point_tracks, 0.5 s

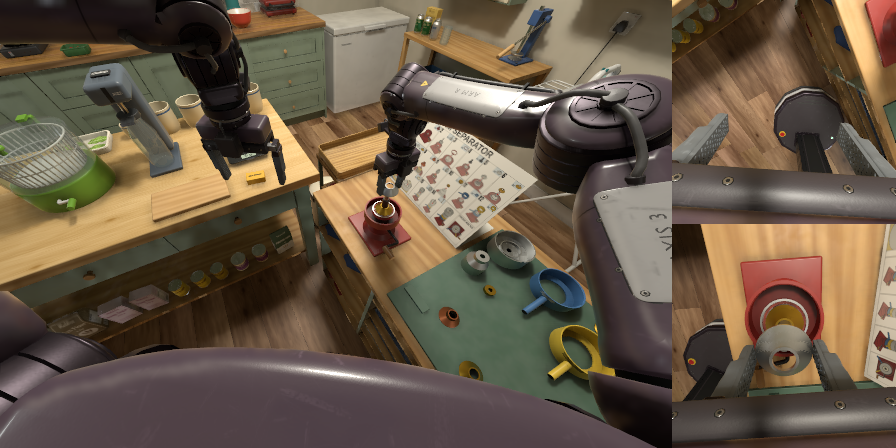R 158 -109 662, 0 58 81, 88 -38 27, 57. L -171 -102 466, 0 59 81, 99 10 -7, 110. Base. Camera 692, 0 -58 -81
0: (397.8, 152.0, 0.565)
1: (377.7, 190.5, 0.652)
2: (399.0, 181.8, 0.673)
10: (230.9, 118.6, 0.369)
11: (283.1, 176.8, 0.462)
12: (222.7, 171.7, 0.471)
base: (0.000, 0.000, 0.000)

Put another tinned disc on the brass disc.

0: (393.4, 168.1, 0.608)
1: (376.4, 201.7, 0.696)
2: (393.9, 194.3, 0.715)
10: (231.0, 118.6, 0.369)
11: (283.1, 176.8, 0.462)
12: (222.8, 171.6, 0.471)
